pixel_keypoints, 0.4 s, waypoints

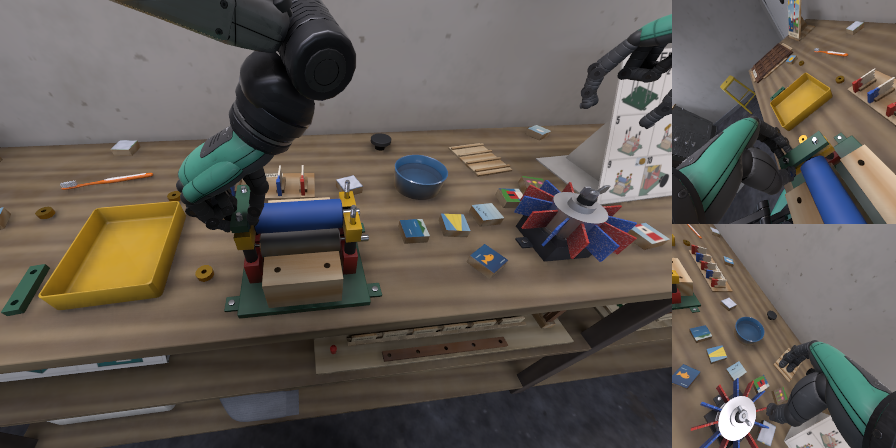R 397 -163 386, -2 70 71, -53 -62 59, 57, tips 15 11 125, 24 82 126, 6 83 126, -10 40 66, -21 40 59. L -127 -9 357, -1 68 74, 100 -5 6, 16, tips 15 -30 124, 23 -61 125, 5 -61 125, -10 -43 56, -22 -41 51. Base. Head -7 36. Camera 395, 2 -70 -71

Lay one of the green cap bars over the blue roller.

R858161502815341498750309505t500500500i501500500m500500500r500500500l499500500 L372366511411491507394492509t503473490i498514495m500513495r500501500l500500500 B501500500 E499500
